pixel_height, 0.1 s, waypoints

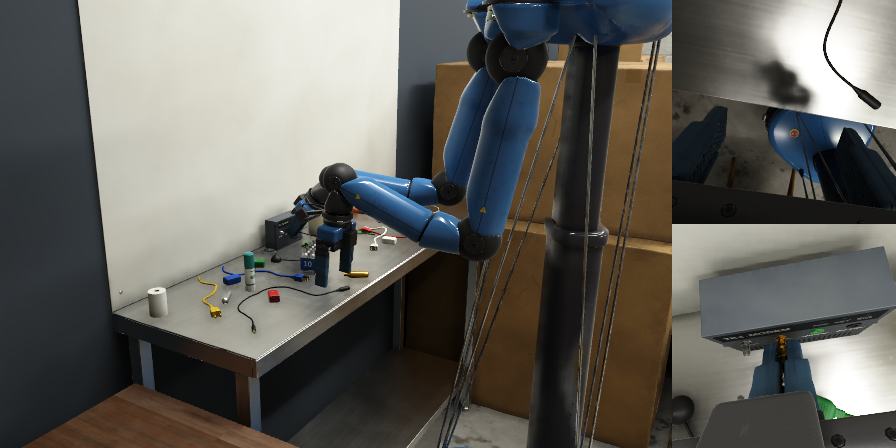R -130 555 1808, -53 78 33, 51 -1 86, 8. L -6 524 1372, -7 100 4, 52 0 85, 94. Base. Camera 606, 0 28 96, 100 0 0

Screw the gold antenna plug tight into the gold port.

R292231049436501539492 L332273082500500500500 B500500500
